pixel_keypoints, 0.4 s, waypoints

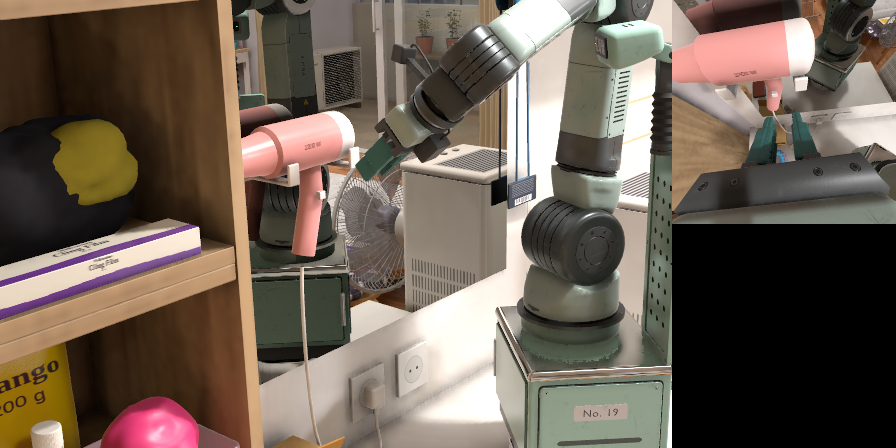R 53 -79 1309, -53 50 68, 65 -27 71, 24. Camera 1626, -4 -96 -29

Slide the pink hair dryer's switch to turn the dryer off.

R588352506523423508544413507
